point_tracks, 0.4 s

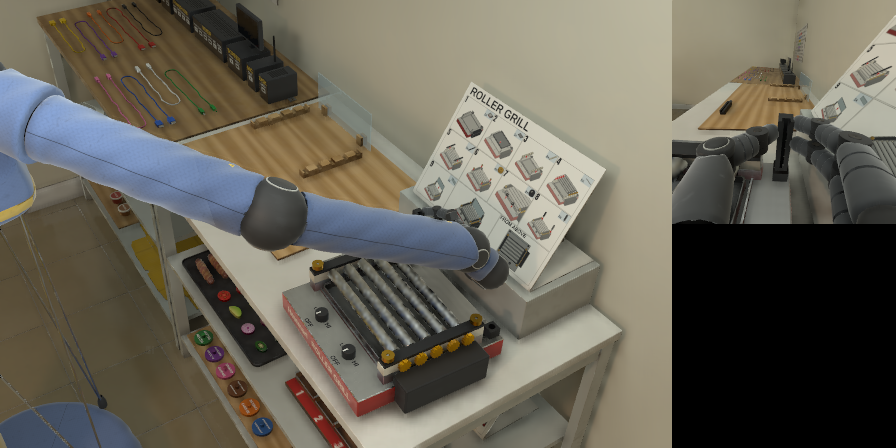R 194 -6 1777, -43 -38 82, 89 -30 33, 15, tips 0 -18 176, 15 20 177, -15 19 177. Base. Camera 2160, 0 -78 -63
0: (449.1, 241.1, 1.679)
1: (413.5, 222.6, 1.771)
2: (426.5, 218.1, 1.783)
3: (0.000, -0.018, 0.176)
4: (0.015, 0.020, 0.177)
5: (-0.015, 0.019, 0.177)
base: (0.000, 0.000, 0.000)

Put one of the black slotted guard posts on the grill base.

0: (448.9, 242.0, 1.681)
1: (416.0, 222.6, 1.776)
2: (423.7, 220.0, 1.783)
3: (0.000, -0.009, 0.173)
4: (0.015, 0.013, 0.175)
5: (-0.015, 0.011, 0.175)
